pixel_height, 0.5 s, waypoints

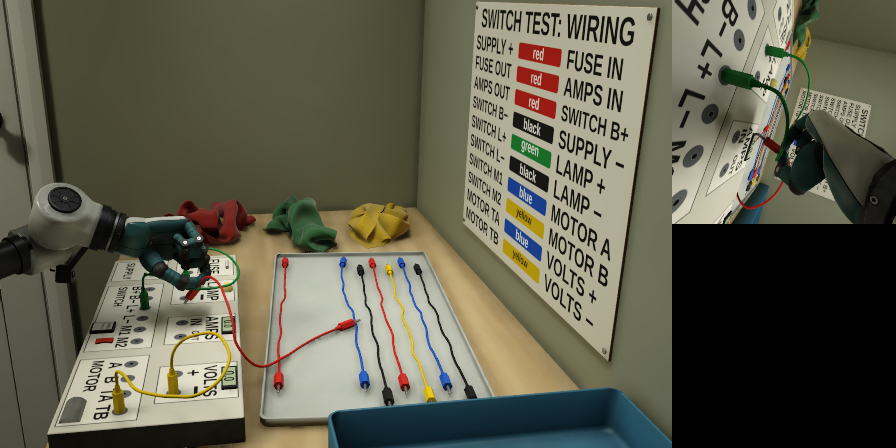R -191 403 944, 77 50 -39, 46 0 89, 0, tips 17 38 107, 19 52 108, 6 45 63, -10 43 56, -22 42 51. Base. Camera 503, 0 31 95, 100 0 0

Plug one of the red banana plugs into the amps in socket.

R203300078497500495500t501507497i502494496m500500500r500500500l500500500 B500500500
